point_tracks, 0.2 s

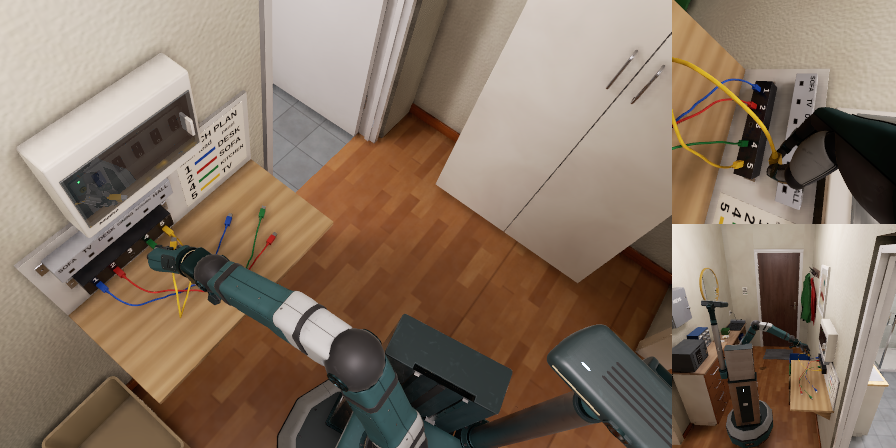R -387 59 1201, -15 -28 95, -99 4 -14, 5, tips 16 31 124, 16 57 126, 6 45 63. Base. Camera 1373, 11 -48 -87
0: (162.0, 266.5, 1.087)
1: (176.3, 247.8, 1.203)
2: (165.6, 248.3, 1.199)
3: (0.016, 0.031, 0.124)
4: (0.016, 0.057, 0.126)
5: (0.006, 0.045, 0.063)
base: (0.000, 0.000, 0.000)

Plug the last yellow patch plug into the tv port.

0: (161.8, 266.3, 1.088)
1: (175.1, 247.7, 1.203)
2: (166.4, 248.1, 1.200)
3: (0.017, 0.044, 0.121)
4: (0.018, 0.044, 0.121)
5: (0.006, 0.045, 0.062)
base: (-0.060, -0.003, 0.100)
